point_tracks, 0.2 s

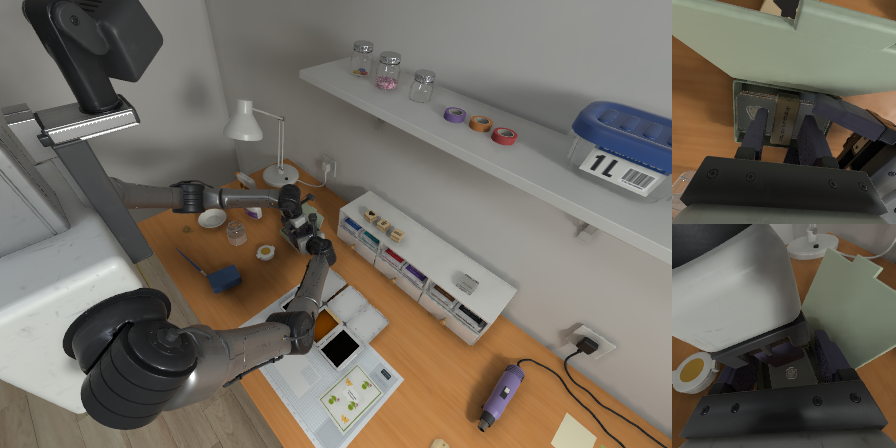R -131 35 1146, -53 -36 77, 84 -36 41, 70. L -148 22 1162, 5 63 78, 68 55 -48, 39. Base. Camera 899, 5 -70 -71
0: (315.5, 245.6, 1.054)
1: (289.5, 236.8, 1.128)
2: (310.6, 227.9, 1.165)
10: (291.2, 207.9, 1.069)
11: (301.1, 233.1, 1.148)
12: (291.6, 224.4, 1.177)
base: (0.000, 0.000, 0.000)

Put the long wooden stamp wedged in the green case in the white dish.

0: (315.1, 247.0, 1.057)
1: (289.2, 238.2, 1.131)
2: (310.2, 229.3, 1.168)
10: (291.3, 208.9, 1.073)
11: (301.2, 234.0, 1.152)
12: (291.7, 225.4, 1.181)
